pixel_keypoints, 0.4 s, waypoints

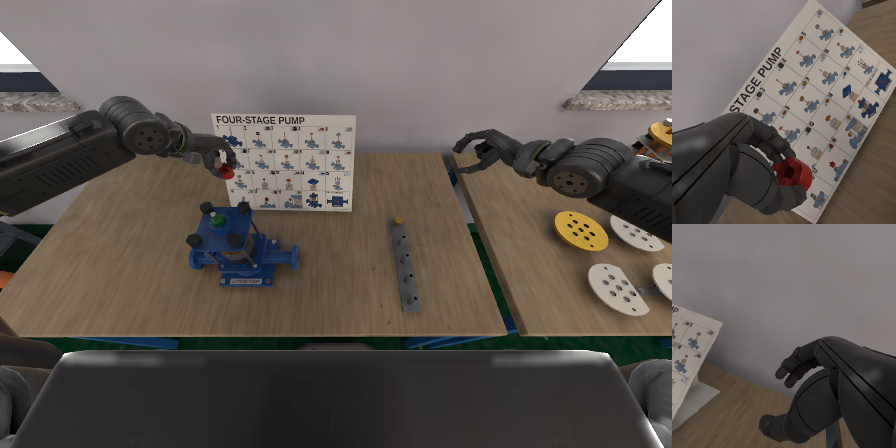R 282 -146 504, -50 19 85, -1 -98 22, 38, tips 13 14 104, 20 65 105, 5 64 105, -8 34 55, -17 33 50. L -275 -136 558, 0 53 85, -38 78 -49, 26, tips 13 -19 105, 20 -57 105, 5 -57 105, -9 -36 48, -18 -35 43. Base. Head 0 57. Camera 1438, 0 -54 -84

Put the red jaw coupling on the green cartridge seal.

R687359499625422498622383501t500500500i500500500m500500500r500501500l500500500 L364352500386423507393411493t501490498i499507498m500502500r500500500l500500500 B491434500
